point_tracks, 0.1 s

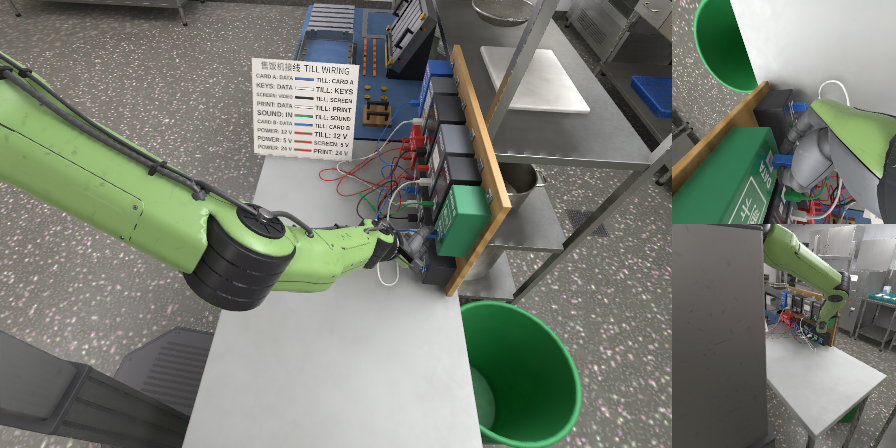R 207 26 753, 77 -44 46, -7 66 75, 7, tips 9 33 122, 15 66 126, 7 45 63, -10 43 56. Base. Camera 1628, 2 -61 -79
0: (391.4, 262.0, 0.697)
1: (430.7, 231.0, 0.742)
2: (427.3, 238.8, 0.763)
3: (0.009, 0.033, 0.122)
4: (0.015, 0.066, 0.126)
5: (0.007, 0.045, 0.063)
6: (-0.010, 0.043, 0.056)
base: (0.000, 0.000, 0.000)

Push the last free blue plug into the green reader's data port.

0: (388.0, 261.0, 0.697)
1: (427.2, 230.7, 0.744)
2: (424.0, 238.1, 0.763)
3: (0.009, 0.035, 0.121)
6: (-0.010, 0.042, 0.056)
